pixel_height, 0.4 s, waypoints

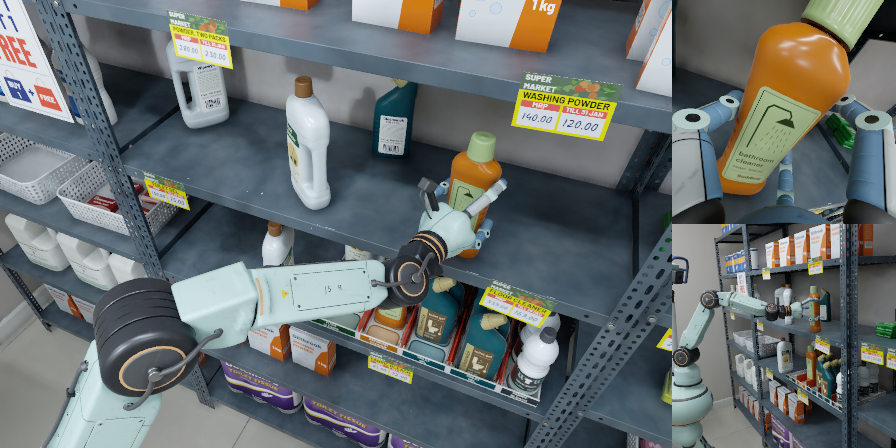R 247 555 650, 64 0 77, 77 3 -64, 94, tips 0 -56 148, 45 30 147, -46 30 147. Base. Camera 1071, 0 69 72, 100 0 0

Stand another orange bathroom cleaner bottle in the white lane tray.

R476195521500500500485t500531496i487483498m514483498 B500500500
